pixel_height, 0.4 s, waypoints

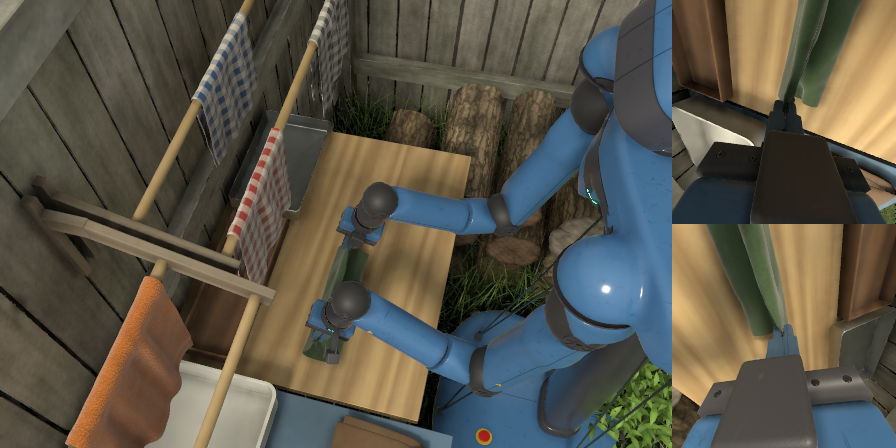R -33 1312 767, -33 94 10, -90 -34 27, 2. L -98 1311 537, -33 94 9, 90 34 -26, 6. Base. Camera 1423, -4 85 53, 100 5 0

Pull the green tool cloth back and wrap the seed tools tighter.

R371253083497500490499 L345344084497500490494 B500500500
